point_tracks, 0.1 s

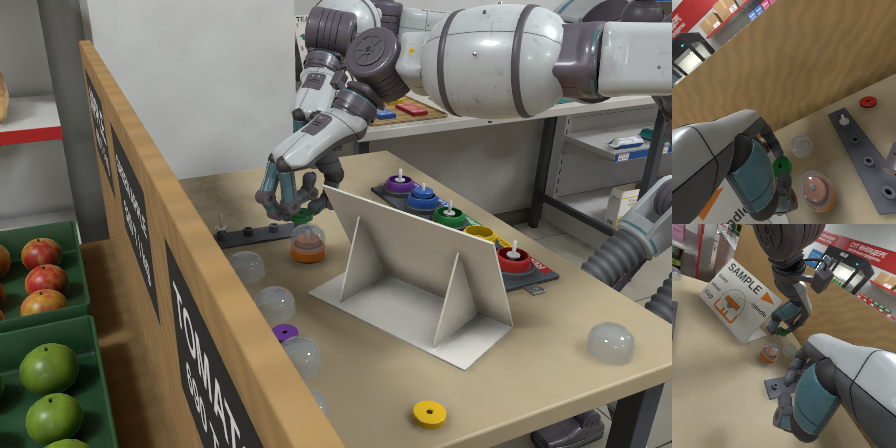R -37 -102 1105, -4 94 34, -34 30 -89, 5, tips 24 40 133, 27 77 135, 9 55 92. L -52 -8 934, -5 92 39, 81 -19 56, 16, tips 25 -33 133, 26 -82 136, 9 -55 79. Base. Camera 477, 1 -90 -43
0: (316.0, 96.4, 1.064)
1: (316.7, 163.4, 1.116)
2: (311.4, 166.6, 1.093)
3: (0.024, 0.040, 0.133)
4: (0.027, 0.077, 0.135)
5: (0.009, 0.055, 0.092)
10: (302.6, 139.5, 0.887)
11: (310.0, 215.5, 0.944)
12: (289.9, 220.0, 0.924)
13: (0.025, -0.033, 0.133)
14: (0.026, -0.082, 0.136)
15: (0.009, -0.055, 0.079)
base: (0.000, 0.000, 0.000)

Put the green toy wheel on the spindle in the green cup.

0: (296.5, 100.1, 1.044)
1: (297.6, 168.3, 1.095)
2: (291.4, 171.5, 1.073)
4: (0.026, 0.077, 0.135)
10: (330.7, 125.7, 0.912)
11: (333.2, 201.0, 0.966)
12: (321.2, 202.7, 0.957)
13: (0.026, -0.045, 0.129)
14: (0.028, -0.069, 0.129)
